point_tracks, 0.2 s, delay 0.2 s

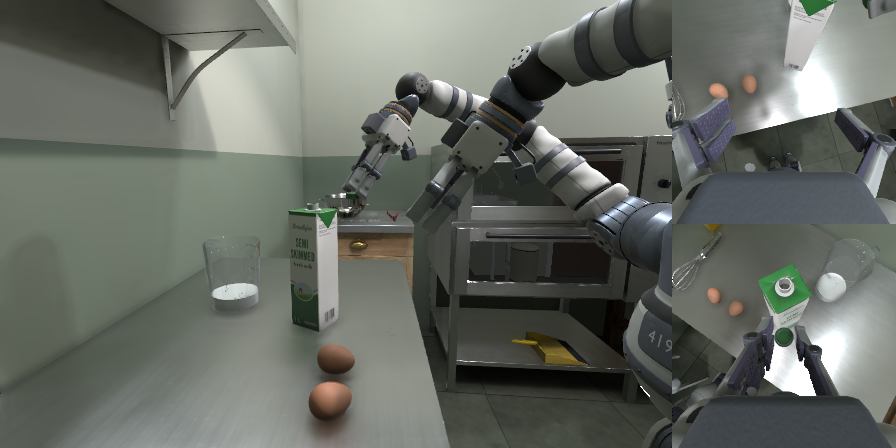R 37 -78 684, -52 85 -13, -46 -15 88, 26. L 133 -15 529, -52 76 40, 34 -24 91, 120. Camera 309, -1 -98 -17
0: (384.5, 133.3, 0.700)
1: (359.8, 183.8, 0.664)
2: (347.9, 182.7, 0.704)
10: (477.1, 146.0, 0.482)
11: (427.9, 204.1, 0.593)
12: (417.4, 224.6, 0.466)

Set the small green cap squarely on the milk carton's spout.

0: (356.4, 124.9, 0.678)
1: (330.2, 176.6, 0.642)
2: (319.7, 176.0, 0.678)
10: (442.6, 203.7, 0.518)
11: (394.1, 232.4, 0.639)
12: (364.4, 255.6, 0.519)
